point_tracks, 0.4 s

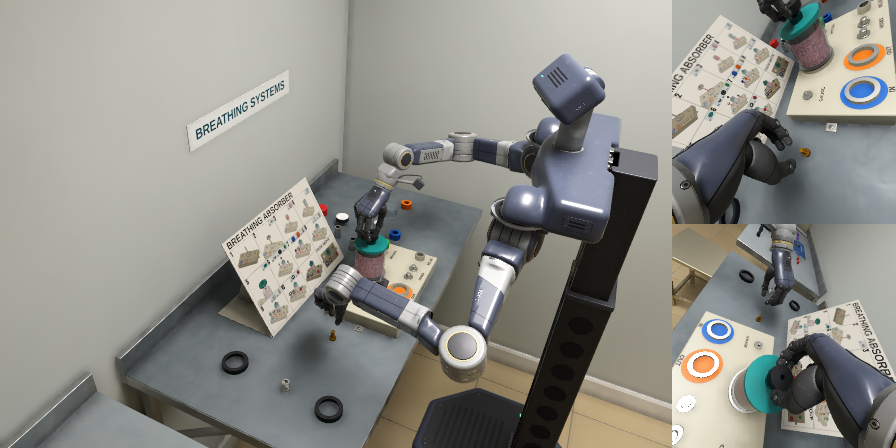R 105 28 1599, -2 83 56, -70 39 -60, 34, tips 13 20 124, 24 70 125, 6 70 125, -9 40 60, -21 40 55. L 1 242 1432, -3 83 56, 24 55 -80, 20, tips 15 -30 124, 24 -64 125, 6 -64 125, -10 -40 66, -21 -39 59. Base. Camera 1928, 3 -83 -56
0: (373.2, 197.5, 1.531)
1: (376.8, 228.9, 1.615)
2: (364.5, 236.3, 1.582)
3: (0.013, 0.020, 0.124)
4: (0.024, 0.070, 0.125)
5: (0.006, 0.070, 0.125)
6: (-0.009, 0.040, 0.060)
7: (-0.021, 0.040, 0.055)
10: (336.6, 279.8, 1.365)
11: (337.0, 320.2, 1.416)
12: (333.5, 309.9, 1.448)
13: (0.015, -0.030, 0.124)
14: (0.024, -0.064, 0.125)
15: (0.006, -0.064, 0.125)
16: (-0.010, -0.040, 0.066)
17: (-0.021, -0.039, 0.059)
base: (0.000, 0.000, 0.000)

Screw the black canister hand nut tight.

0: (373.4, 197.9, 1.531)
1: (377.6, 233.0, 1.599)
2: (364.1, 232.9, 1.597)
3: (0.018, 0.038, 0.121)
4: (0.023, 0.060, 0.123)
5: (0.006, 0.061, 0.122)
6: (-0.010, 0.040, 0.058)
7: (-0.021, 0.041, 0.052)
10: (336.7, 279.7, 1.365)
11: (337.1, 320.1, 1.416)
12: (333.5, 309.8, 1.448)
14: (0.024, -0.065, 0.125)
17: (-0.021, -0.039, 0.060)
